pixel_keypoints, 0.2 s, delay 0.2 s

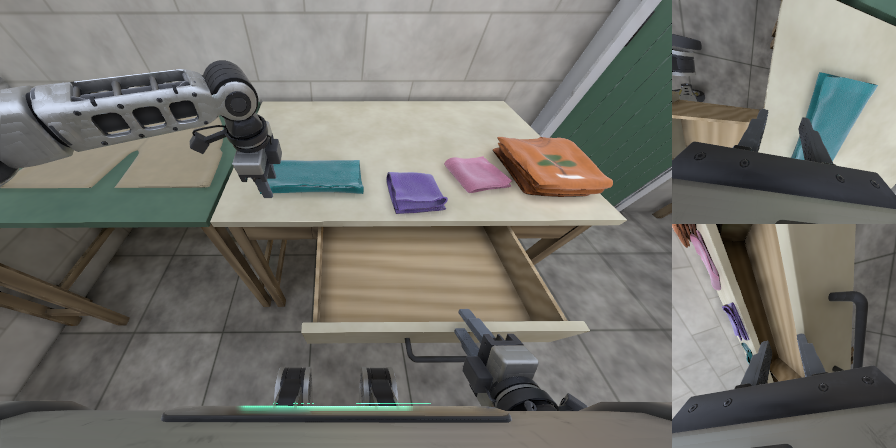R 244 192 425, -1 -34 94, 1 94 34, 36. L -152 -92 506, 0 47 88, 0 -88 47, 44. Base. Head 0 52. Camera 1238, 0 -62 -79

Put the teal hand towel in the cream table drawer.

R650651628616564592610602595 L416373519 B500500500
